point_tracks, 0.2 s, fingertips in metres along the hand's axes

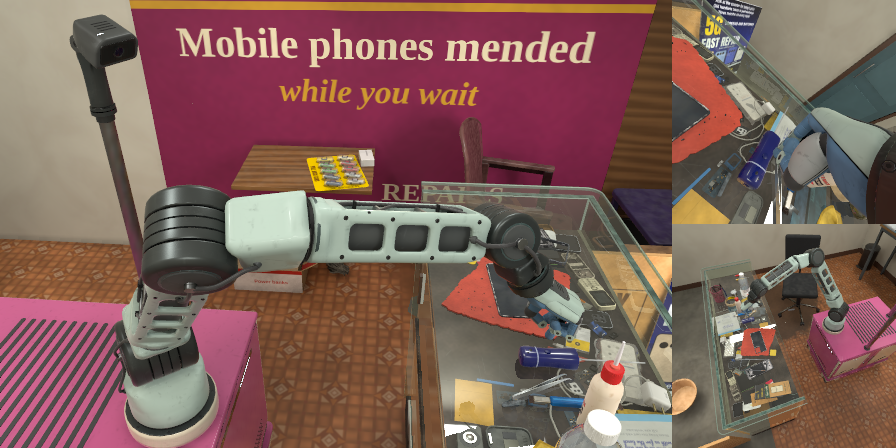R 336 173 836, 0 85 52, 99 5 -9, 0, tips 18 38 68, 15 40 105, 5 37 63, -9 34 56, -19 33 51. Camera 663, -1 -85 -53
0: (565.5, 271.9, 0.773)
1: (541.8, 332.6, 0.837)
2: (554.9, 333.5, 0.835)
3 thumb: (0.018, 0.038, 0.068)
4 index: (0.015, 0.040, 0.105)
5 middle: (0.005, 0.037, 0.063)
6 ring: (-0.009, 0.034, 0.056)
7 little: (-0.019, 0.033, 0.051)

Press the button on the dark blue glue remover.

0: (567.4, 279.5, 0.779)
1: (544.3, 339.3, 0.842)
2: (557.4, 340.3, 0.840)
7 little: (-0.019, 0.033, 0.050)
